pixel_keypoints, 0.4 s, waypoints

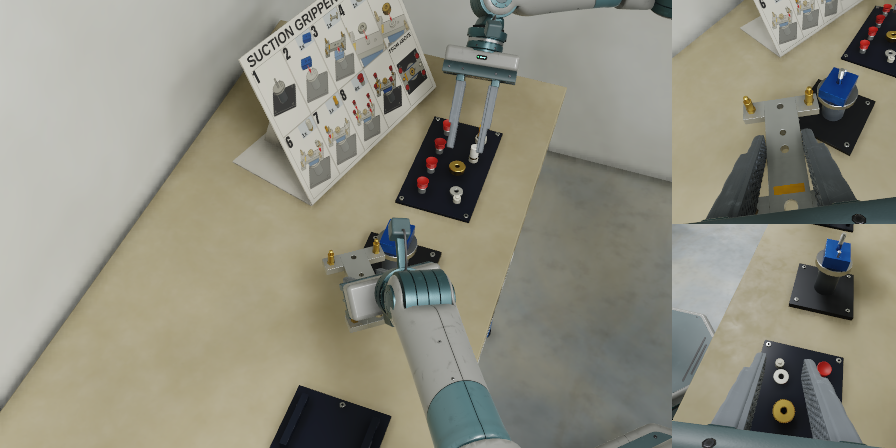R 231 -143 1603, -18 98 8, -97 -19 17, 40. L 44 85 1330, -22 -2 98, 95 -23 21, 40. Base. Camera 2062, 1 -67 -75

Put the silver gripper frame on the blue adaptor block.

R632334520637435521604427520 L541508549563506540532499553 B500500500
